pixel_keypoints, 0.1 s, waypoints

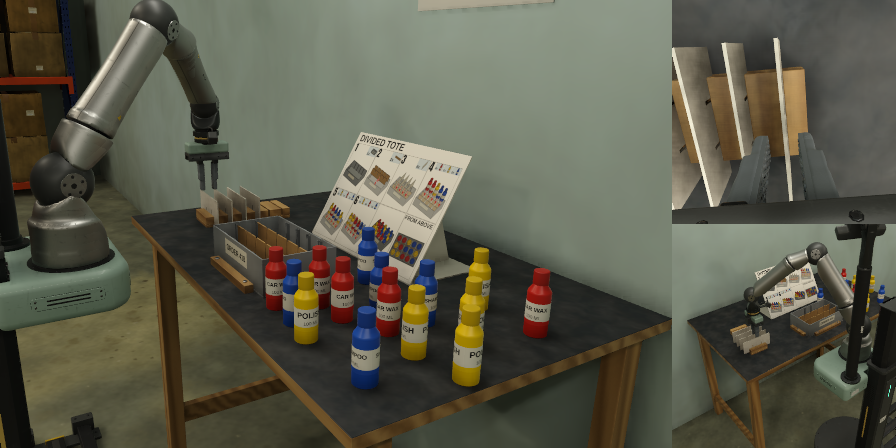R -356 -108 1669, -1 96 28, -88 12 -46, 22. Base. Camera 482, 1 -96 -28

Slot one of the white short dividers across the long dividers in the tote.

R372393505380455505366458505
